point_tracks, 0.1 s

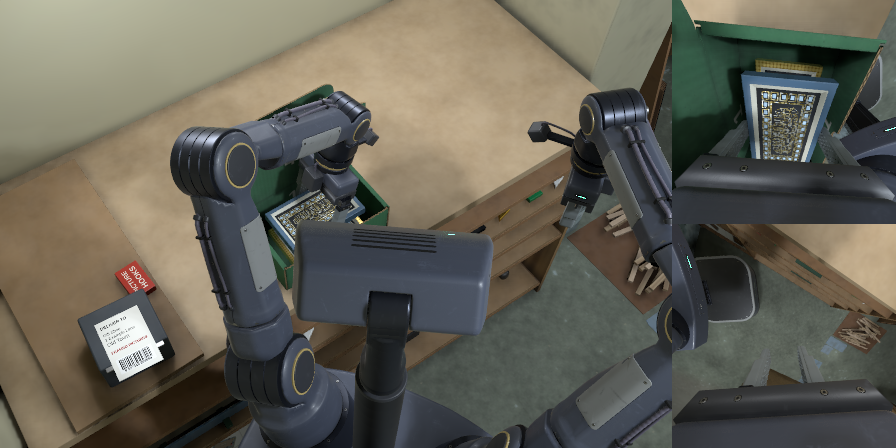R 376 -25 1219, 1 55 84, 38 -78 51, 38. L -34 -27 1410, -21 66 72, 58 68 -45, 96. Base. Camera 1239, -1 -55 -83
0: (590.6, 161.4, 1.119)
1: (566.0, 221.7, 1.204)
2: (573.9, 193.9, 1.234)
10: (330.2, 161.8, 1.323)
11: (334.8, 229.6, 1.383)
12: (299.3, 187.7, 1.436)
base: (0.000, 0.000, 0.000)

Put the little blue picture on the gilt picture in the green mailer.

0: (590.6, 161.3, 1.119)
1: (566.0, 221.6, 1.204)
2: (574.0, 193.8, 1.234)
10: (329.7, 172.0, 1.347)
11: (333.7, 237.2, 1.409)
12: (300.2, 197.3, 1.459)
